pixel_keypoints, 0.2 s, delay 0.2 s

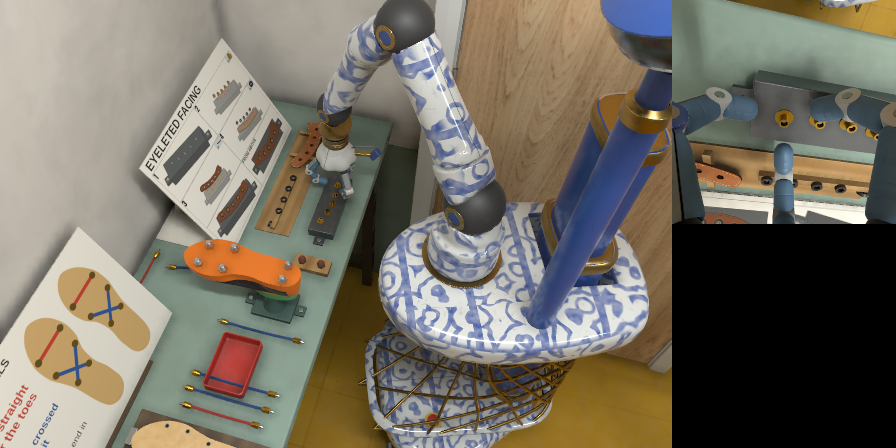R 4 -96 1482, 3 58 81, -59 67 -46, 47, tips 0 -32 134, 27 16 133, -27 15 133. Base. Camera 1178, -3 -58 -81

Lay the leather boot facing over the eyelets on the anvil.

R497379495508416496489444494t500500500i501501500m499500500
